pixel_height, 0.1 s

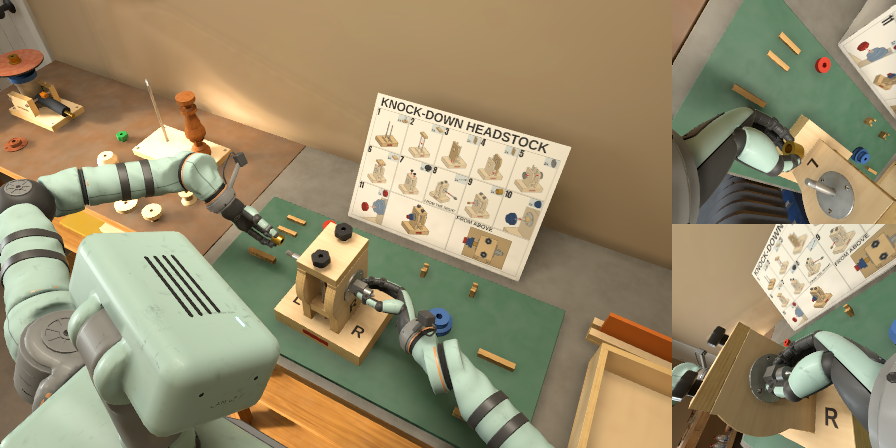R 26 761 536, -92 -6 39, 35 34 87, 20, tips 14 22 104, 21 54 106, 5 56 105. L -151 771 677, 82 22 -53, 9 -96 -26, 14, tips 13 -25 104, 20 -53 105, 5 -51 105. Base. Camera 908, -2 74 68, 100 3 0

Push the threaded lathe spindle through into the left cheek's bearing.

R361289147500500500485t500515496i498492498m500492497 L273243144489501483486t501486496i499506498m500507497 B500500500
